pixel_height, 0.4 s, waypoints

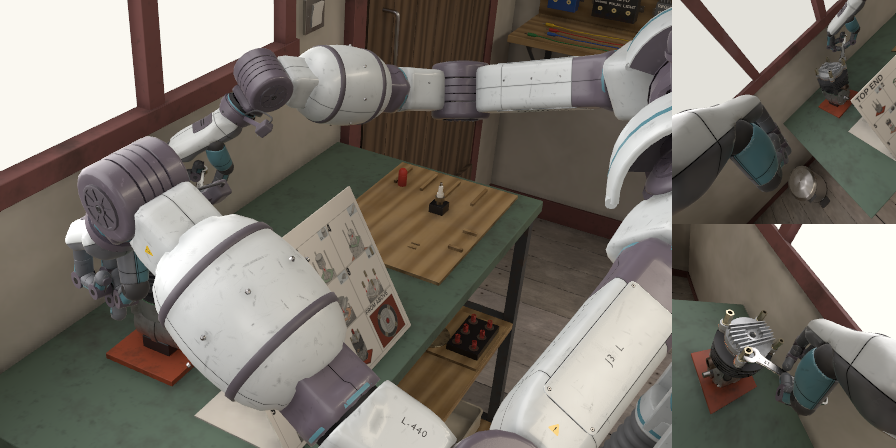R -227 774 1379, -4 100 8, -99 -3 -11, 0, tips 24 45 133, 27 71 136, 9 54 87. L -245 637 853, 0 100 0, 67 0 -75, 0, tips 29 -55 100, 26 -61 154, 8 -55 93. Base. Camera 1038, 2 51 86, 100 -3 0

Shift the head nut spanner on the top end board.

R196196265t501504498i500496498m500500499 L115308401t500500500i500501500m500500500 B500500500
